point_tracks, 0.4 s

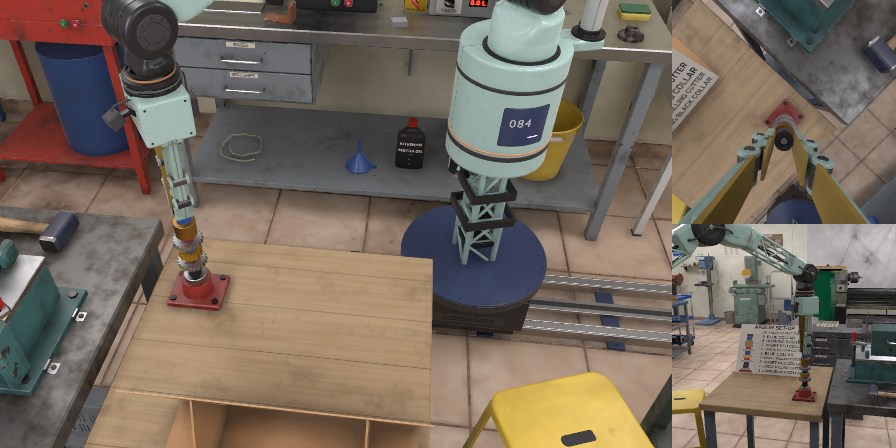R -283 -43 1143, 0 73 68, -47 -60 65, 30. Base. Camera 994, 0 -74 -68
0: (166.3, 145.1, 1.062)
1: (182.7, 207.6, 1.127)
2: (174.2, 191.5, 1.160)
base: (0.000, 0.000, 0.000)

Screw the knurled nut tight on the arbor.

0: (166.2, 145.0, 1.062)
1: (178.0, 203.0, 1.136)
2: (178.9, 195.8, 1.151)
